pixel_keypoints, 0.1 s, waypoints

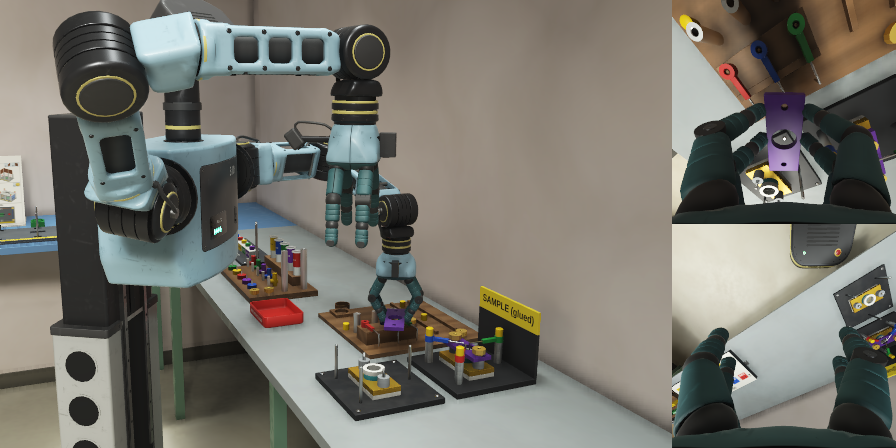R 23 3 912, -1 98 20, 16 -20 97, 112, tips 19 -66 131, 19 66 131, -19 66 131, -19 -66 131. L 125 187 1463, 0 98 21, 99 2 -13, 35, tips 19 26 130, 19 -25 131, -19 -25 131, -19 26 131. Base. Camera 566, 1 -98 -20

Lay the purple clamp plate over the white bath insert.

R518364500509517500523487500 L544565421553653427533654416t500491498i500516495m500516495r500484495 B500500500
